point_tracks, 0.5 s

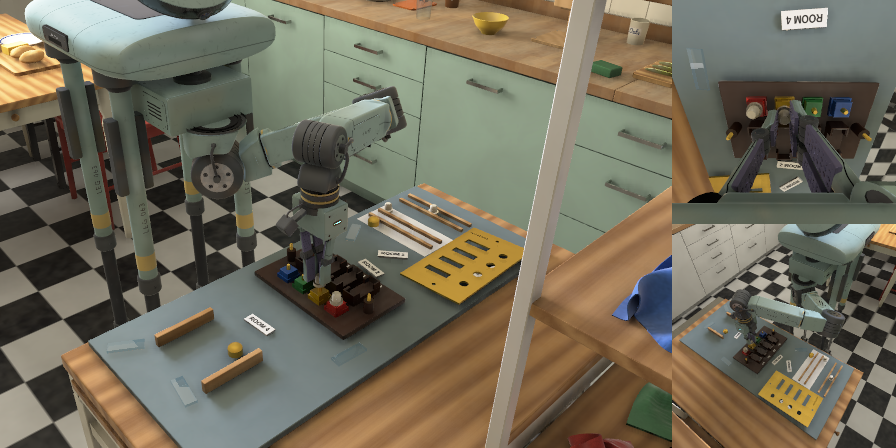R -28 84 1165, -1 85 53, -68 -39 62, 14. Base. Camera 770, 1 -85 -53
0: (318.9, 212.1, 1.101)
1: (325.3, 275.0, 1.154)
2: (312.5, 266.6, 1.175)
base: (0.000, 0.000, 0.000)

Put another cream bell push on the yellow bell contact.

0: (319.0, 215.9, 1.106)
1: (324.2, 277.7, 1.161)
2: (313.7, 270.7, 1.178)
